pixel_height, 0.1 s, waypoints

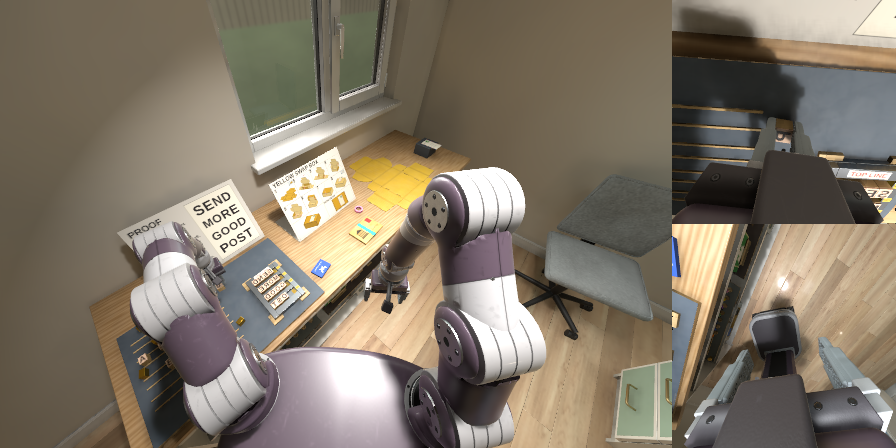R 148 673 298, 0 100 0, 100 0 -8, 94. L -458 810 410, 0 100 -1, 78 0 63, 24. Base. Camera 852, 0 74 67, 100 0 0

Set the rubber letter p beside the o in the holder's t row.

R382296179500500500500 L217283043500500499488 B500500500
